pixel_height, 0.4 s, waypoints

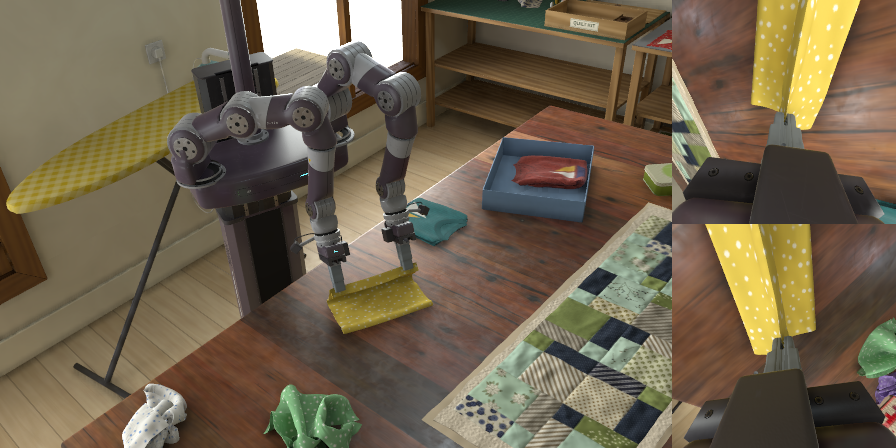R -89 1135 1372, 14 92 -36, 32 -39 -86, 3. L 97 1133 1443, 14 92 -36, -32 39 86, 3. Base. Camera 1214, -5 56 83, 100 9 0

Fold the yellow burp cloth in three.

R343297061487500495503 L410275062488500496503 B500500500
